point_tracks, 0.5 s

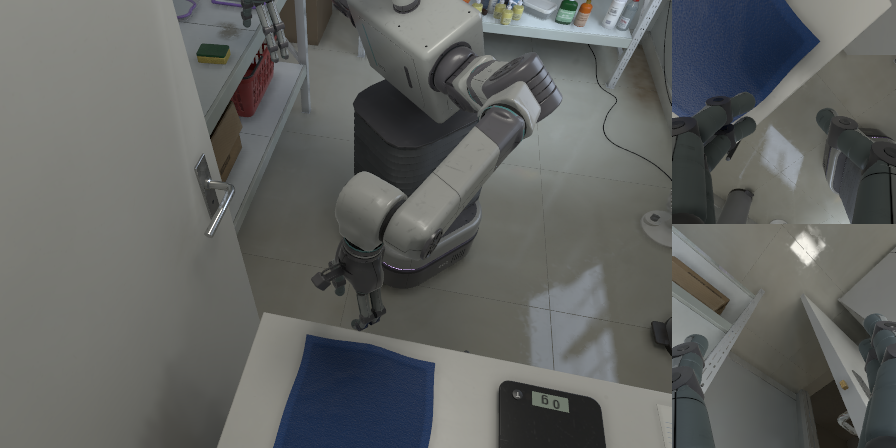R -153 -391 988, 0 61 79, 54 66 -52, 126, tips 0 -75 146, 12 74 147, -12 74 147. L 26 136 805, -8 68 73, -53 -65 55, 51, tips 0 36 146, 12 -32 147, -12 -32 147. Camera 1691, 0 -62 -79
0: (253.9, -23.6, 0.894)
1: (246.0, 19.8, 1.026)
2: (278.4, 52.1, 0.951)
3: (0.000, -0.075, 0.146)
4: (0.012, 0.074, 0.147)
5: (-0.012, 0.074, 0.147)
10: (358.8, 259.0, 0.718)
11: (339.4, 288.1, 0.825)
12: (362.3, 319.2, 0.786)
13: (0.000, 0.036, 0.146)
14: (0.012, -0.032, 0.147)
15: (-0.012, -0.032, 0.147)

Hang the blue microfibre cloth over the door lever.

0: (253.8, -23.4, 0.893)
1: (245.9, 20.1, 1.026)
2: (278.3, 52.4, 0.950)
10: (326.4, 304.3, 0.748)
11: (310.9, 327.8, 0.854)
12: (330.9, 359.3, 0.815)
13: (0.000, 0.034, 0.146)
14: (0.012, -0.033, 0.147)
15: (-0.012, -0.033, 0.147)
